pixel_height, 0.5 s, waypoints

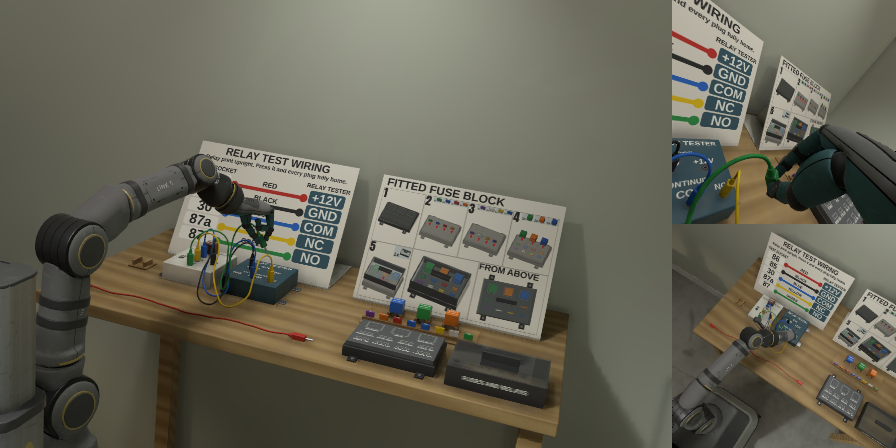R -101 484 1531, 19 94 30, 91 -28 30, 0, tips 11 32 104, 15 50 105, 6 38 53. Base. Camera 640, 3 27 96, 99 -11 0

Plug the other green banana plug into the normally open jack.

R235232141546535527500t508526488i503476487m500500500 B500500500
